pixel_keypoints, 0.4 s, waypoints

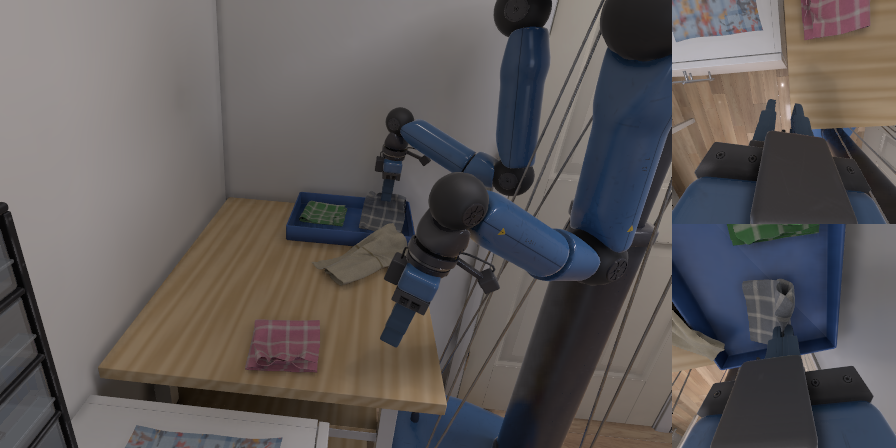R 147 -82 1293, -10 85 51, 8 -50 86, 3. L 88 160 668, -32 85 42, 32 -32 89, 24. Base. Camera 583, 6 -90 -44

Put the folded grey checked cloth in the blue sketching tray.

R553409525547467525547463519 L588559500560644500554667500 B500500500
